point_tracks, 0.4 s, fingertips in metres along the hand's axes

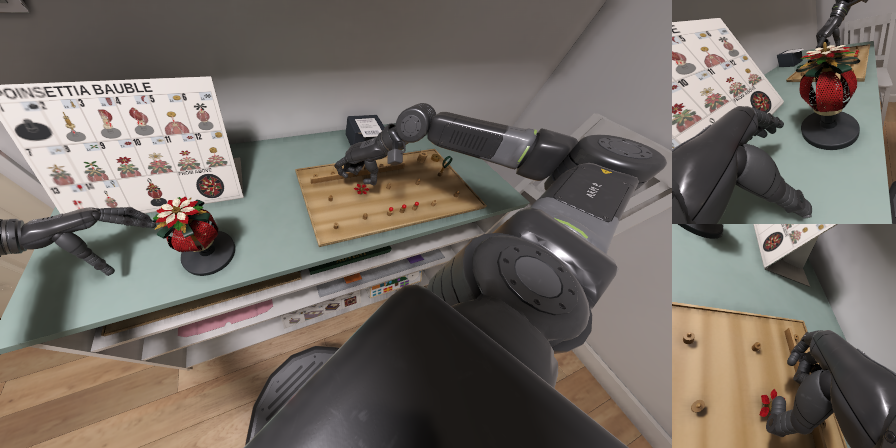R 55 -122 642, -7 59 80, -94 -32 15, 28, tips 16 17 107, 16 76 108, 6 44 75, -10 40 66, -22 39 59. L -444 47 480, 47 53 70, -48 82 -29, 96, tips 15 12 123, 21 -106 124, 4 -106 125, -13 -107 122, -28 -104 102. Base. Head -43 49. Camera 1304, 7 -59 -80
0: (361.0, 143.5, 0.545)
1: (362.2, 182.7, 0.638)
2: (346.3, 177.9, 0.645)
3 thumb: (0.016, 0.017, 0.107)
4 index: (0.016, 0.076, 0.108)
5 middle: (0.006, 0.044, 0.075)
6 ring: (-0.010, 0.040, 0.066)
7 little: (-0.022, 0.039, 0.059)
10: (51.5, 213.5, 0.396)
11: (106.7, 268.8, 0.463)
12: (147.7, 222.5, 0.497)
13 thumb: (0.015, 0.012, 0.123)
14 index: (0.021, -0.106, 0.124)
15 middle: (0.004, -0.106, 0.125)
16 ring: (-0.013, -0.107, 0.122)
17 little: (-0.028, -0.104, 0.102)
base: (0.000, 0.000, 0.000)
head: (-0.742, 0.855)

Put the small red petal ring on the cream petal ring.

0: (369.7, 148.5, 0.575)
1: (369.0, 186.2, 0.665)
2: (354.7, 179.9, 0.677)
4 index: (0.016, 0.076, 0.107)
5 middle: (0.006, 0.044, 0.074)
7 little: (-0.021, 0.039, 0.059)
10: (51.1, 213.4, 0.395)
11: (106.4, 268.7, 0.462)
12: (147.4, 222.4, 0.497)
